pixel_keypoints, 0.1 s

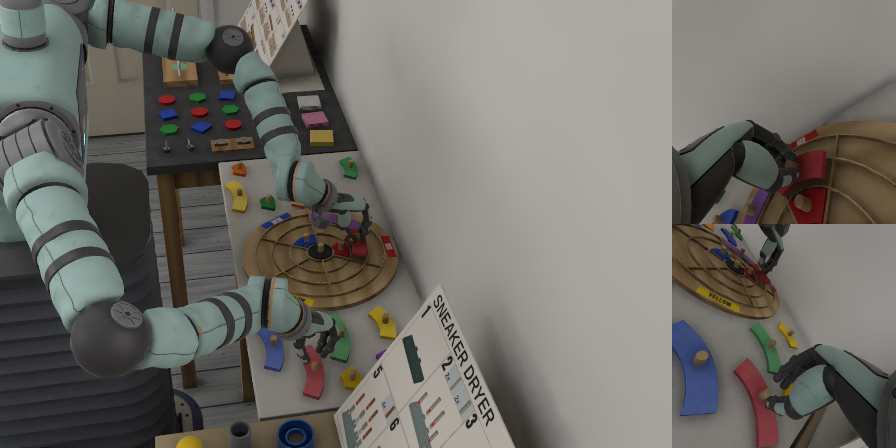R -36 216 1368, -3 79 61, 80 -34 49, 18, tips 12 24 105, 20 55 106, 6 55 105. L 42 21 1626, 15 76 63, -85 43 -31, 5, tips 13 -30 104, 20 -47 105, 5 -47 105. Base. Camera 1051, 3 -79 -61

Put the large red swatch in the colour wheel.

R478611501469697502486684500t500500500i500500500m500500500 L512443501516517502524510501t501496499i499503499m500502499 B500500500
